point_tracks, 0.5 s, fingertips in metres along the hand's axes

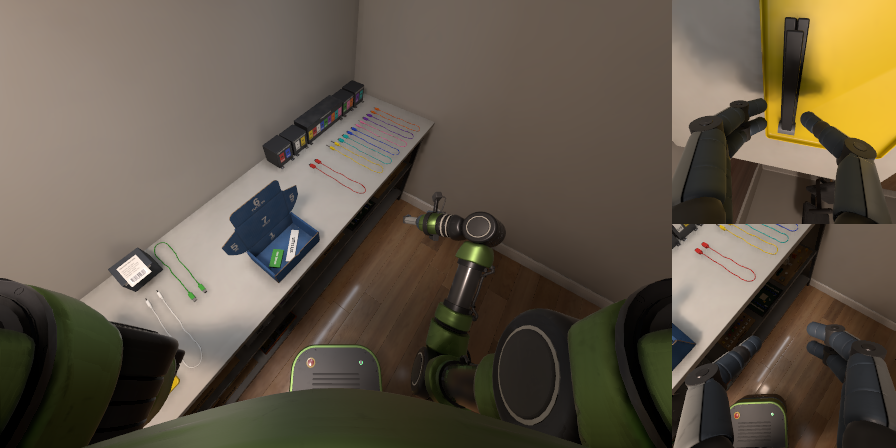R 270 -22 774, 0 -17 98, 100 -3 -1, 50, tips 0 -34 146, 12 33 147, -12 33 146. L -723 457 734, -24 55 80, 77 61 -19, 37, tips 0 27 146, 12 -27 147, -12 -26 147. Base. Head 0 58. Camera 1739, 0 -53 -85
0: (433.7, 222.4, 0.655)
1: (407.9, 216.4, 0.774)
2: (429.6, 215.7, 0.773)
3 thumb: (0.000, -0.034, 0.146)
4 index: (0.012, 0.033, 0.147)
5 middle: (-0.012, 0.033, 0.146)
10: (73.7, 370.1, 0.638)
11: (104.0, 379.3, 0.729)
12: (93.2, 365.9, 0.740)
13 thumb: (0.000, 0.027, 0.146)
14 index: (0.012, -0.027, 0.147)
15 middle: (-0.012, -0.026, 0.147)
base: (0.000, 0.000, 0.000)
head: (0.000, 1.012)

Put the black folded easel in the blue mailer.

0: (433.6, 222.4, 0.655)
1: (407.7, 216.4, 0.774)
2: (429.5, 215.7, 0.773)
5 middle: (-0.012, 0.033, 0.147)
10: (83.9, 371.4, 0.680)
11: (116.6, 378.9, 0.772)
12: (107.0, 366.6, 0.787)
13 thumb: (0.000, 0.028, 0.146)
15 middle: (-0.012, -0.027, 0.147)
head: (0.003, 1.011)
